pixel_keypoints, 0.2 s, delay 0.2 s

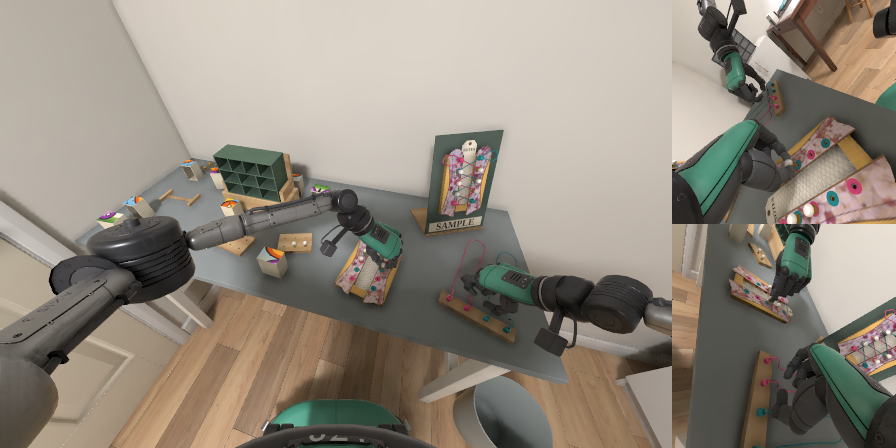R 326 174 512, 7 62 78, -57 -61 54, 7, tips 17 31 107, 18 63 107, 6 43 74, -10 40 66, -21 39 59. L 124 104 588, 15 57 81, -88 -29 37, 0, tips 15 -36 124, 16 -58 125, 6 -45 63, -10 -42 56, -22 -42 51. Base. Head 0 41. Camera 539, 0 -69 -72

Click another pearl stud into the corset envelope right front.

R668577500647621497634603504t500500500i500500500m499500500r500500500l501500500 L546527501543559498548561503t501489496i502510496m500500500r500501501l501501501 B500500500
